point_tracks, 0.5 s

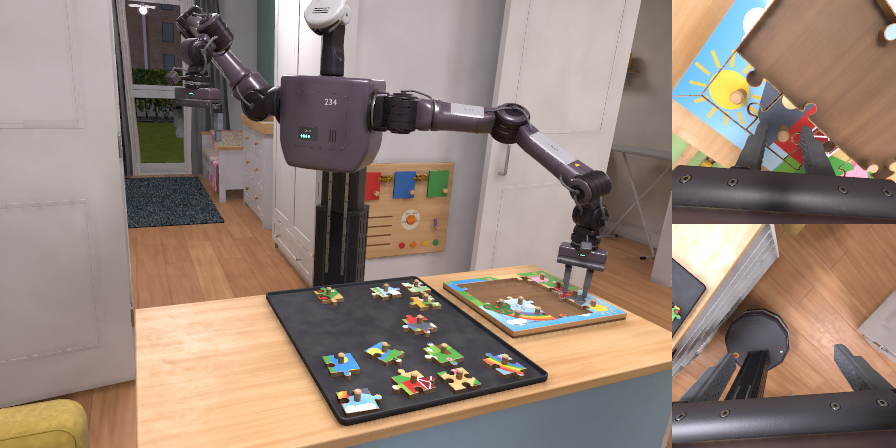R -365 -237 1323, -5 96 28, -93 -14 33, 110. L 634 176 1321, -5 96 28, -86 -19 48, 36. Base. Camera 547, 5 -96 -28
0: (196.1, 87.2, 1.289)
1: (218.5, 136.1, 1.302)
2: (177.2, 131.9, 1.345)
10: (582.8, 246.7, 1.287)
11: (562.8, 286.8, 1.334)
12: (585.7, 292.1, 1.307)
base: (0.000, 0.000, 0.000)

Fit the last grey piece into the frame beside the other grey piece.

0: (196.1, 87.2, 1.289)
1: (218.5, 136.0, 1.302)
2: (177.3, 131.9, 1.345)
10: (562.6, 233.8, 1.245)
11: (542.6, 275.7, 1.293)
12: (565.9, 280.9, 1.266)
